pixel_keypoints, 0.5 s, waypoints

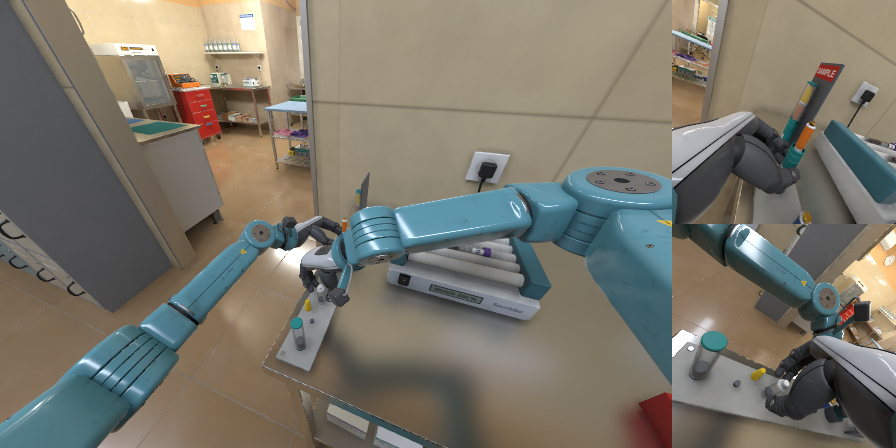R -32 141 478, 0 81 59, -77 -38 52, 29, tips 15 25 125, 24 68 126, 7 69 125. L 20 43 600, 90 42 15, -14 59 -80, 15, tips 15 -31 124, 21 -60 125, 4 -61 125. Base. Head -10 36. Camera 449, 0 -80 -59

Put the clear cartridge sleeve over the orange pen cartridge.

R481535500489603511479591490t500510500i500487500m500491500 L466494500506526510507519490t501488496i500509497m500504498 B500500500
